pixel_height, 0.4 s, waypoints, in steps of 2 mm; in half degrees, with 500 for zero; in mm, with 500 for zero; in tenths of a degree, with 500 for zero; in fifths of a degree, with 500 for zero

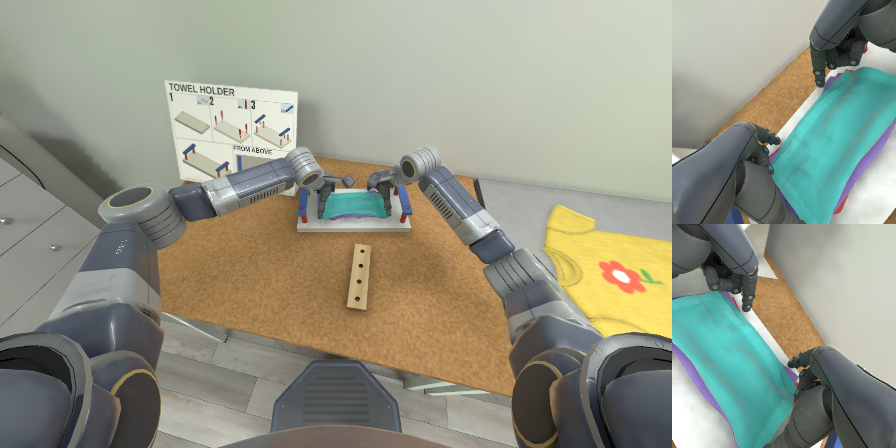R 137 528 518, 1 100 -3, -38 3 92, 83, tips 15 -22 119, 16 108 123, 6 43 74, -10 41 64, -22 39 58. L -29 528 510, -1 100 -3, -29 -3 -96, 82, tips 16 22 119, 16 -107 123, 6 -43 74, -10 -41 66, -21 -39 59. Base. Head 0 52. Camera 1373, 0 79 62, 100 0 0

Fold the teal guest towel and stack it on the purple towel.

R377197423501501500434t501545508i500463505m500500496r500500499l501500498 L326198423501499500438t499458508i500534505m500500495r500500496l501500497 B500500500
